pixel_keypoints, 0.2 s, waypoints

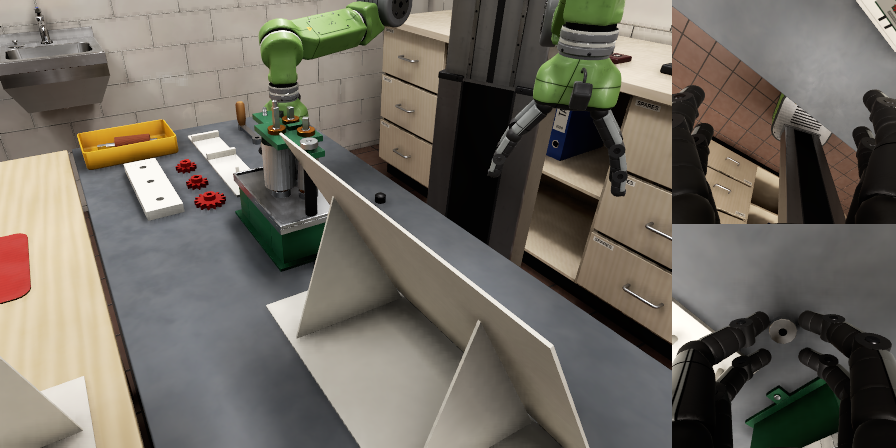R -103 -127 1092, 1 85 52, 98 9 -17, 23, tips 19 -19 147, 18 20 147, -18 21 147, -18 -20 147. L 287 -69 658, 1 85 52, -93 -19 32, 126, tips 18 74 147, 18 -74 147, -18 -74 147, -18 74 147. Base. Camera 1345, -1 -85 -52

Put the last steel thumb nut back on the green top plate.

R448344509443421507460424508t500505498i500493498m500494498r500506498 L739283500659407501778433499 B500500500
